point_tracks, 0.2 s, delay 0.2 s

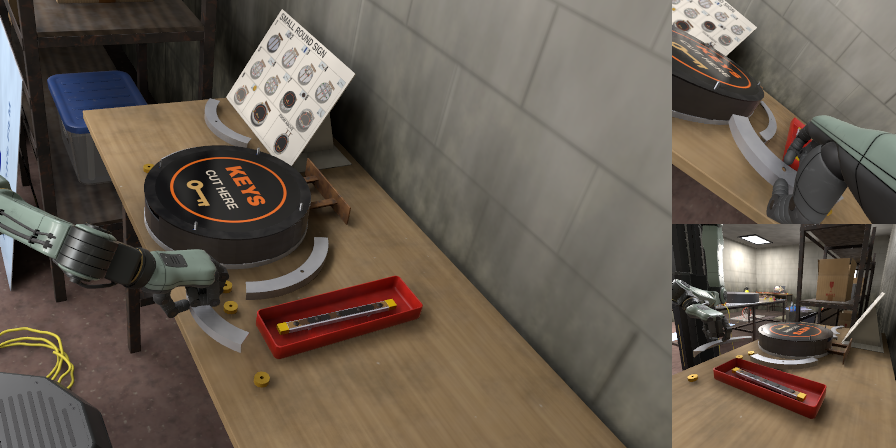R -242 143 1181, 11 71 70, 87 -41 28, 14, tips 23 32 129, 23 78 131, 8 53 77, -14 50 70. Base. Camera 908, 16 -79 -59
0: (180.7, 257.9, 1.097)
1: (189.7, 307.6, 1.176)
2: (207.6, 299.1, 1.186)
3: (0.023, 0.032, 0.129)
4: (0.023, 0.078, 0.131)
5: (0.008, 0.053, 0.077)
6: (-0.014, 0.050, 0.070)
base: (0.000, 0.000, 0.000)

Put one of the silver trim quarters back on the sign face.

0: (181.2, 254.4, 1.094)
1: (194.0, 302.5, 1.175)
2: (204.5, 297.6, 1.180)
3: (0.023, 0.042, 0.125)
4: (0.025, 0.065, 0.125)
5: (0.008, 0.054, 0.076)
6: (-0.014, 0.052, 0.067)
